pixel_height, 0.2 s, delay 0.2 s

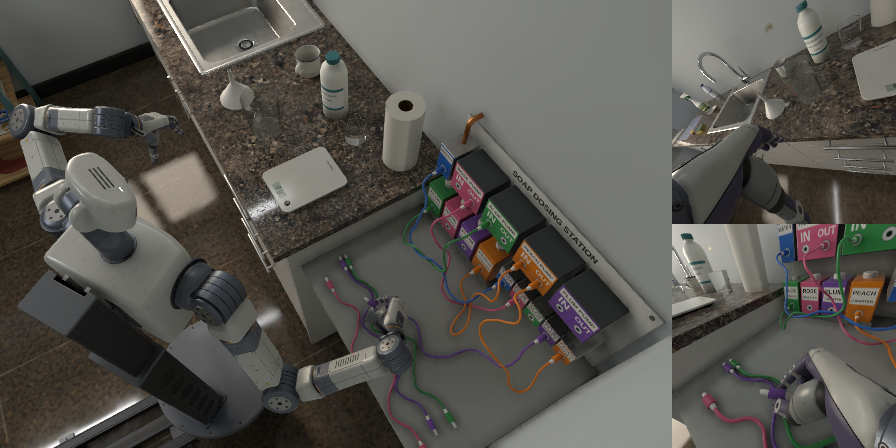R 56 1328 500, -51 72 47, 68 0 74, 3, tips 14 33 125, 16 57 126, 6 45 63, -10 42 56, -22 41 51. L -526 1104 903, 0 100 0, -47 0 -89, 96, tips 15 12 123, 21 -106 124, 4 -106 125, -13 -107 122, -28 -104 102. Base. Camera 1375, -4 87 50, 100 4 0

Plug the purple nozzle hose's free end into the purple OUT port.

R387311078500500500497t503523492i504478491m500500500r500502499l501499500 L166144272 B500500500
